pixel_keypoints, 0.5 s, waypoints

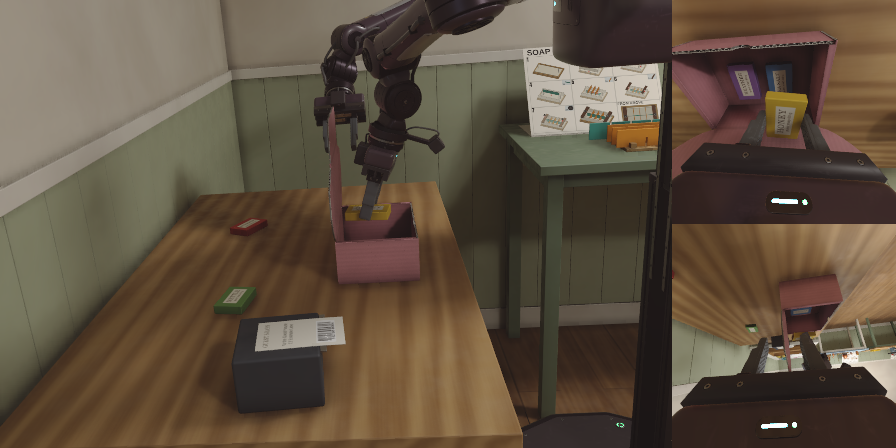R 10 -170 1421, 1 86 -50, 99 -7 -11, 45. L 59 -29 1206, -22 91 36, -20 32 -93, 49. Base. Camera 483, -7 -94 -32

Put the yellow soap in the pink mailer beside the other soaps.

R501315500487380498516377500 L548371540531469539532455530 B500501500
